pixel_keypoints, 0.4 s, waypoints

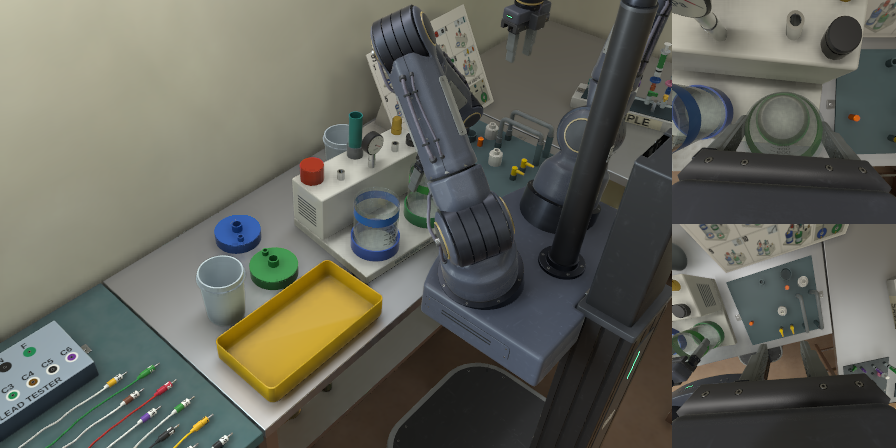R 434 -405 1653, 0 75 66, 81 -39 44, 46. L 217 -110 1607, -18 58 80, 76 -43 49, 100. Base. Camera 1121, 0 -75 -66

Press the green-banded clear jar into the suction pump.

R690172500 L608375499612410501573444498 B500500500
